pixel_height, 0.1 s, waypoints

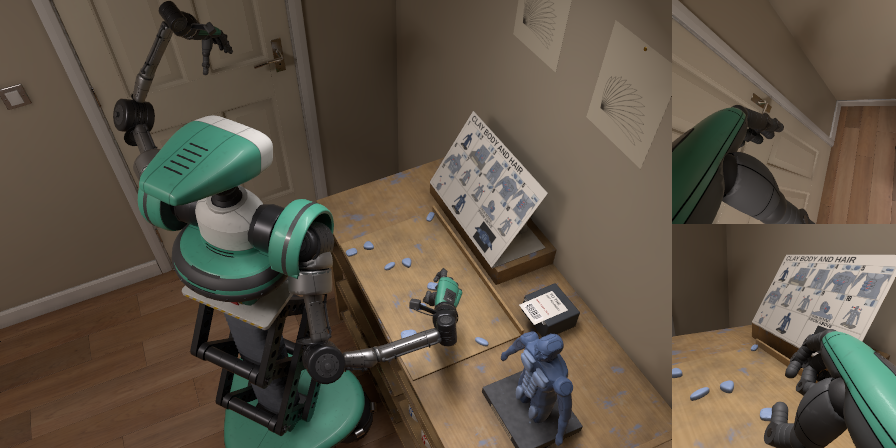R 149 1477 1067, -31 71 63, 53 -42 74, 16, tips 17 25 107, 17 69 108, 6 44 75, -10 40 66, -22 39 59. L -436 1004 1579, 0 100 0, -47 0 -88, 96, tips 15 12 123, 21 -106 124, 4 -106 125, -13 -107 122, -28 -104 102. Base. Camera 1633, -6 74 67, 100 9 0

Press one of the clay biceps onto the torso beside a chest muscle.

R415273122485460485501i500499500m500499500r500500499l500500500 L216059629 B500500500
